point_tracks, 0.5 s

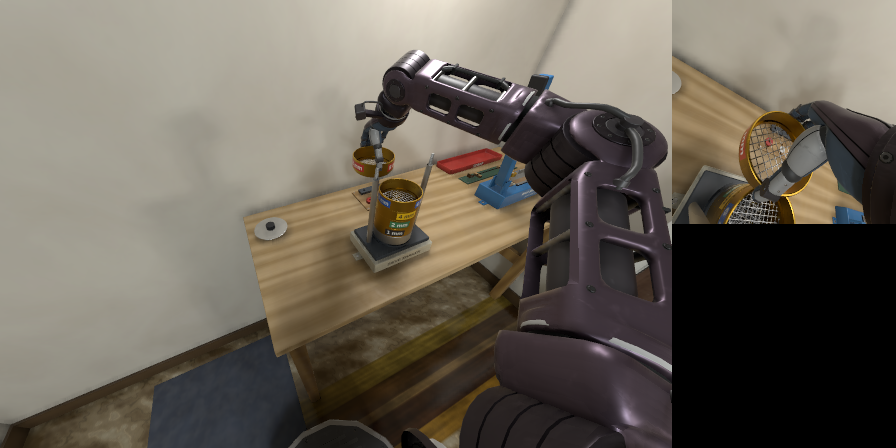R 88 -164 555, 2 76 65, -21 -63 75, 81, tips 14 -16 101, 18 96 100, 3 96 102, -11 93 101, -23 86 87. Base. Head -20 42. Camera 502, -2 -74 -67
0: (375.4, 102.9, 0.477)
1: (377.7, 165.5, 0.517)
2: (364.3, 148.8, 0.593)
3: (0.014, -0.016, 0.101)
4: (0.018, 0.096, 0.100)
5: (0.003, 0.096, 0.102)
6: (-0.011, 0.093, 0.101)
7: (-0.023, 0.086, 0.087)
base: (0.000, 0.000, 0.000)
head: (-0.350, 0.733)

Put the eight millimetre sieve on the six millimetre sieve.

0: (410.5, 116.0, 0.432)
1: (411.2, 183.4, 0.473)
2: (390.5, 163.1, 0.547)
3: (0.010, -0.007, 0.102)
4: (0.018, 0.087, 0.103)
5: (0.004, 0.087, 0.104)
6: (-0.010, 0.086, 0.103)
7: (-0.024, 0.087, 0.087)
